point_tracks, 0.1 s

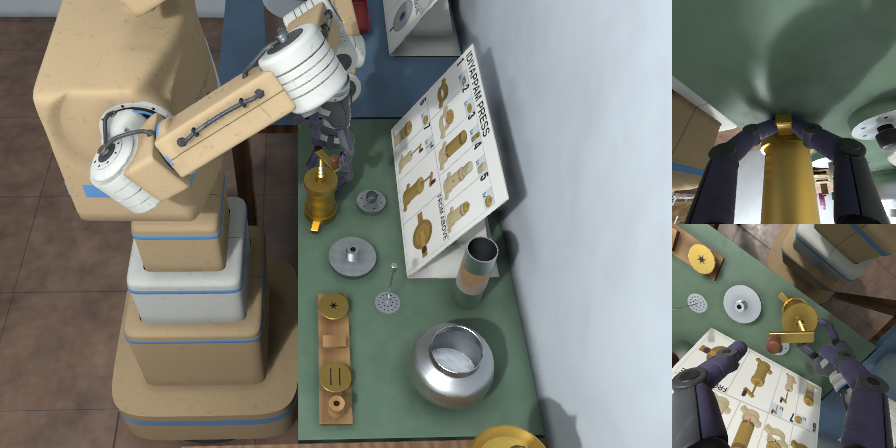R -11 -144 1331, -3 59 80, -55 -68 48, 79, tips 0 -48 146, 0 47 146. L -24 -78 1554, -15 91 39, 97 22 -12, 13, tips 0 16 145, 0 -14 145. Base. Camera 1219, 3 -59 -80
0: (330.8, 101.4, 1.234)
1: (343.4, 164.1, 1.307)
2: (315.5, 131.5, 1.355)
3: (0.000, -0.048, 0.146)
4: (0.000, 0.047, 0.146)
10: (332.6, 136.7, 1.508)
11: (331.6, 189.7, 1.552)
12: (317.4, 186.6, 1.556)
13: (0.000, 0.016, 0.145)
14: (0.000, -0.014, 0.145)
base: (0.000, 0.000, 0.000)

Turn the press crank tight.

0: (328.6, 107.3, 1.256)
1: (342.9, 167.7, 1.330)
2: (312.0, 137.3, 1.374)
10: (332.6, 136.7, 1.508)
11: (328.6, 189.1, 1.553)
12: (320.0, 187.2, 1.556)
13: (0.000, 0.006, 0.141)
14: (0.000, 0.002, 0.139)
